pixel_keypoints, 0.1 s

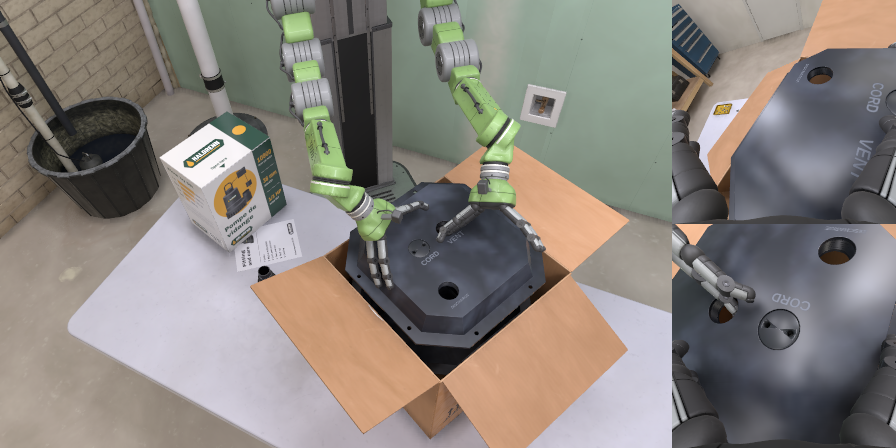R 159 54 1151, 67 56 48, -44 83 -36, 126, tips 18 -101 127, 18 102 128, -18 102 129, -18 -105 127. L 322 55 1085, -10 99 -5, -84 -5 55, 126, tips 19 101 127, 18 -101 129, -18 -101 129, -18 114 117. Camera 1387, -9 -62 -78

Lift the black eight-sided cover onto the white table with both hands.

R541477489586480492564564489t500499499i500482510m500481511r500503502 L648445477612530467684531477t501500499i500499499m500499499r500500496
